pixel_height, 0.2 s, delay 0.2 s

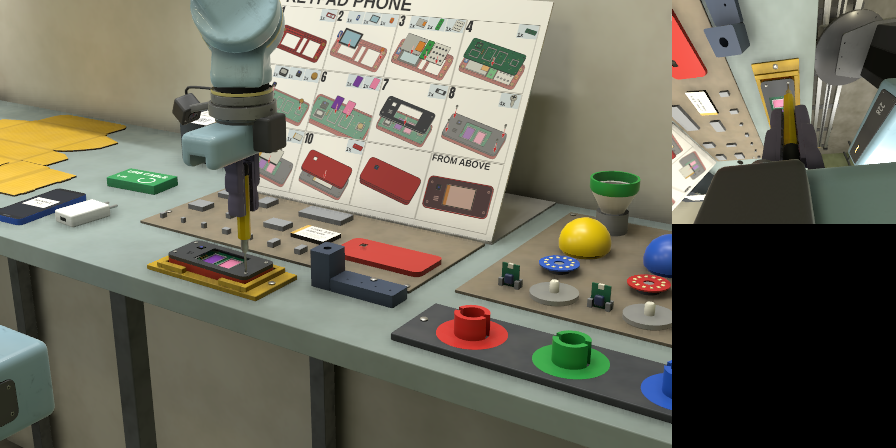R -100 325 986, -1 100 -1, -50 -1 -86, 12. Base. Camera 421, -1 34 94, 100 2 0

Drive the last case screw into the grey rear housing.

R248206090499606499488 B500500500
